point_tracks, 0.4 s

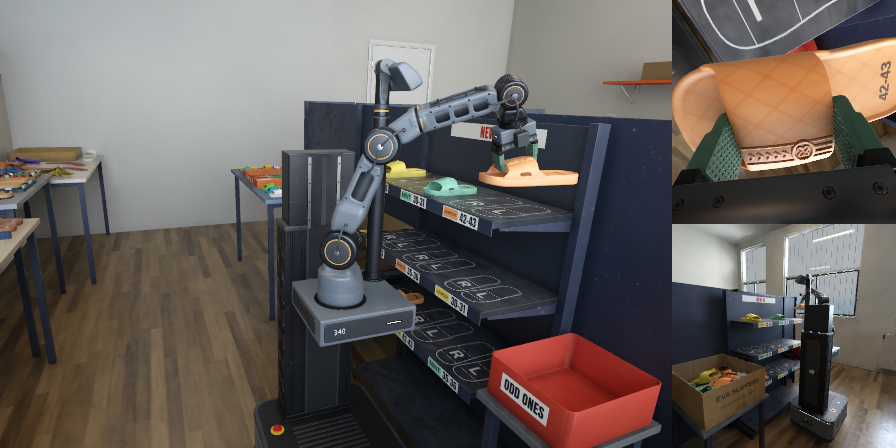R 478 -169 1158, 27 82 50, 95 -32 2, 78. Base. Camera 1375, 3 -96 -27
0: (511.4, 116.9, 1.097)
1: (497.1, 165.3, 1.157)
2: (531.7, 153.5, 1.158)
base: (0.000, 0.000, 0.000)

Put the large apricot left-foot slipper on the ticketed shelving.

0: (511.3, 117.6, 1.108)
1: (498.5, 165.0, 1.168)
2: (528.8, 154.3, 1.172)
base: (0.000, 0.000, -0.001)
